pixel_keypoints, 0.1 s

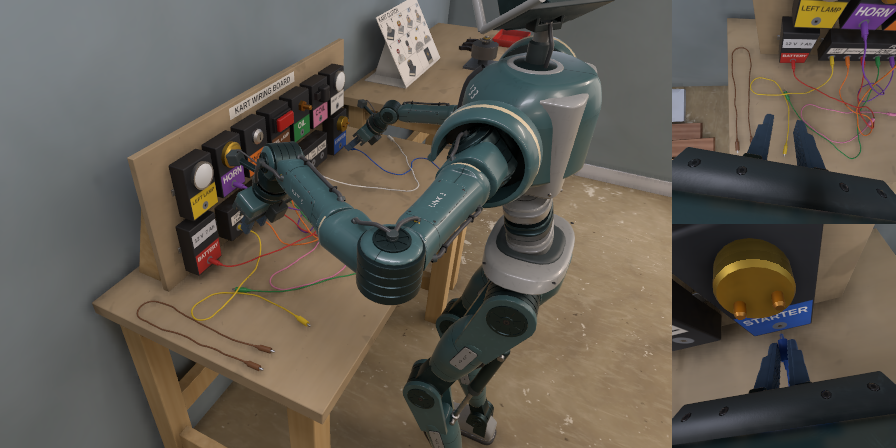R 50 -270 1779, -60 41 69, 48 -51 72, 11. L -165 -2 1033, -36 50 79, 69 -43 59, 28. Base. Camera 882, -1 -81 -59

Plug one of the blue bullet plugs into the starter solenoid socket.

R533353502509383504513379500 L432448500 B500500500
